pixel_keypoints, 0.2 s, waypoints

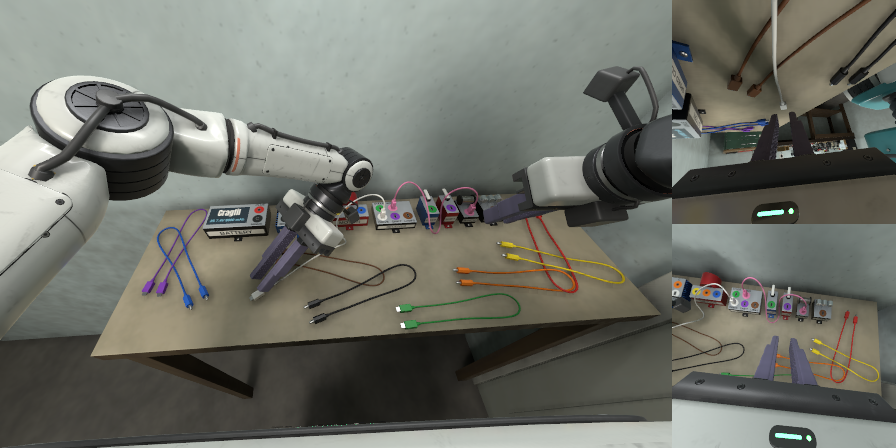R 275 -14 408, -2 21 98, 100 -3 3, 21. L -138 103 459, -63 76 15, 61 61 -52, 21. Base. Head -2 50. Camera 1339, 0 -65 -76

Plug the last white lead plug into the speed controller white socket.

R730449501651486500674485501 L462516510430599513420576512 B500500500
